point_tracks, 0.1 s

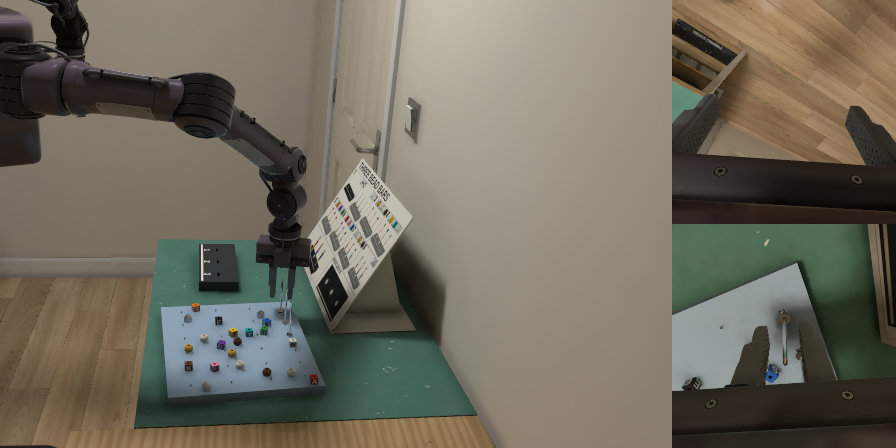R -117 145 1541, -8 93 36, 100 9 0, 25. L -679 -301 1857, -9 93 36, -61 -33 72, 110. Base. Camera 764, 8 -93 -36
0: (283.5, 239.2, 1.498)
1: (269.8, 290.0, 1.541)
2: (290.9, 291.9, 1.541)
10: (69.5, 58.9, 1.814)
11: (63.1, 100.7, 1.904)
12: (80.6, 111.6, 1.810)
base: (0.000, 0.000, 0.000)

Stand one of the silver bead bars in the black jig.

0: (283.6, 239.1, 1.498)
1: (275.7, 290.5, 1.541)
2: (285.2, 291.3, 1.541)
10: (69.6, 59.0, 1.815)
11: (63.3, 100.8, 1.904)
12: (80.8, 111.6, 1.811)
